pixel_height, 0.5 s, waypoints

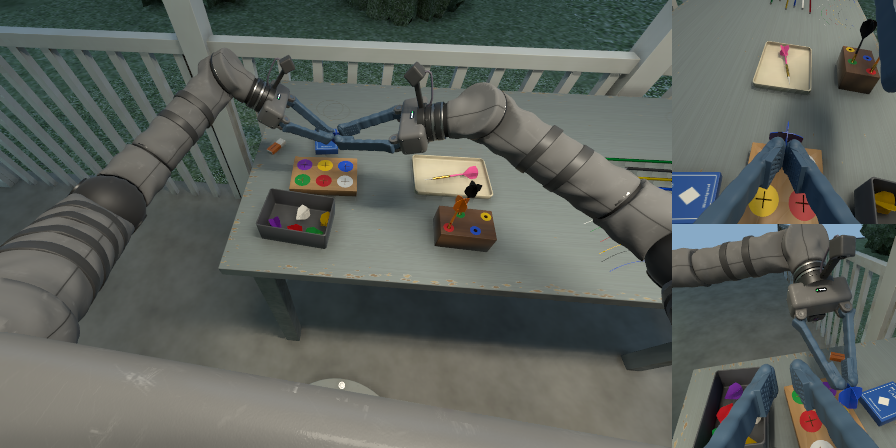R 16 401 486, -90 37 24, 21 -11 97, 14. L -21 478 583, 82 57 -4, -7 4 -100, 0. Camera 615, 0 83 56, 100 0 0

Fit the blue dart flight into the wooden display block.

R368147193485512477500 L336153066497496514500
